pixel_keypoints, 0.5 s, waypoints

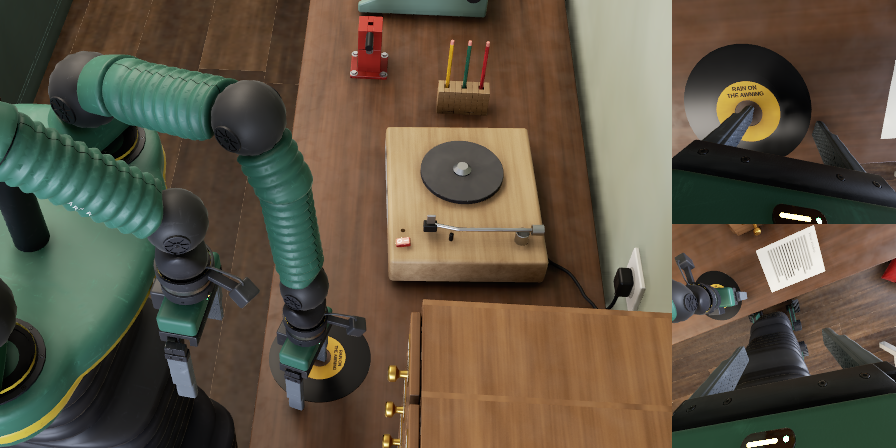R -177 163 1266, 0 64 77, -20 75 -63, 110. L -46 256 1613, 0 64 77, -36 72 -59, 88. Camera 1417, 0 -64 -77

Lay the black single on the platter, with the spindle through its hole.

R355605500 L470670501462760505481697497
